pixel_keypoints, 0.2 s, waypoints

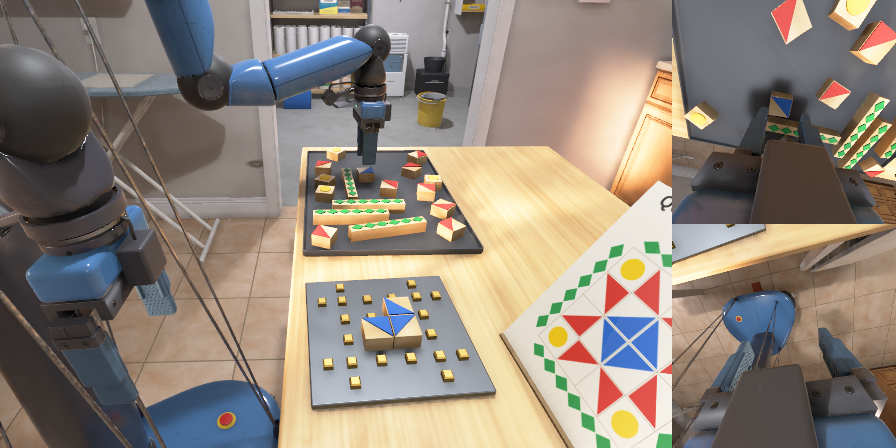R -185 112 385, 9 85 52, 2 52 -85, 94. L 67 -154 906, -1 86 52, 15 51 -85, 45. Base. Camera 406, 1 -85 -52

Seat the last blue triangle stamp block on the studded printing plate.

R254517499 L532316508532405509526388508 B500500500
